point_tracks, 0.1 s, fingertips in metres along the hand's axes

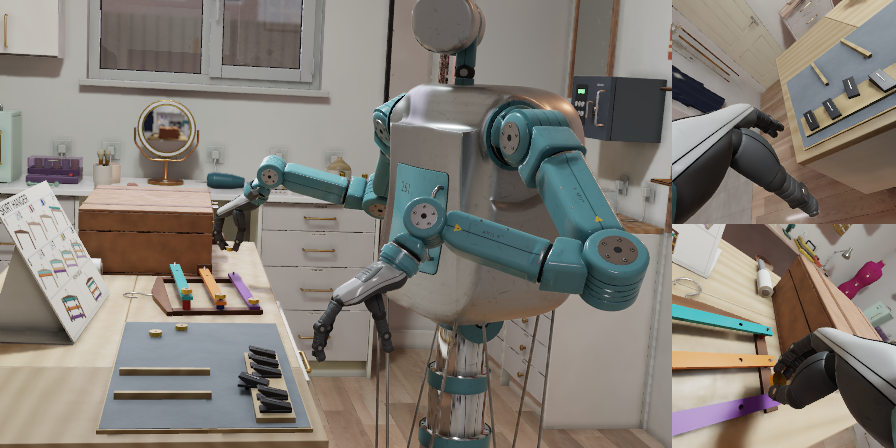R -266 54 2332, -5 99 15, -89 -12 45, 17, tips 14 31 124, 23 63 125, 6 64 125. L 28 190 1420, -5 99 15, 91 -2 41, 96, tips 15 12 123, 21 -106 124, 4 -106 125. Base. Camera 530, 5 -99 -15
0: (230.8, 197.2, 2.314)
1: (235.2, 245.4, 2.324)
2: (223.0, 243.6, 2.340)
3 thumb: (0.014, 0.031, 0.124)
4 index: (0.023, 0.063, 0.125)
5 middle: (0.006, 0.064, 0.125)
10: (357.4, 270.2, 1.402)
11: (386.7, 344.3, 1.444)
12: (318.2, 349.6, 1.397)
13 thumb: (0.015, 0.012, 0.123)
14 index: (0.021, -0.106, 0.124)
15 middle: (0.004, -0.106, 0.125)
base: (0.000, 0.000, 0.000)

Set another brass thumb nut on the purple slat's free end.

0: (235.4, 197.6, 2.350)
1: (237.1, 244.7, 2.363)
2: (230.3, 243.6, 2.373)
3 thumb: (0.014, 0.042, 0.122)
4 index: (0.023, 0.058, 0.124)
5 middle: (0.006, 0.058, 0.123)
10: (357.5, 270.1, 1.402)
11: (386.8, 344.1, 1.444)
12: (318.4, 349.4, 1.396)
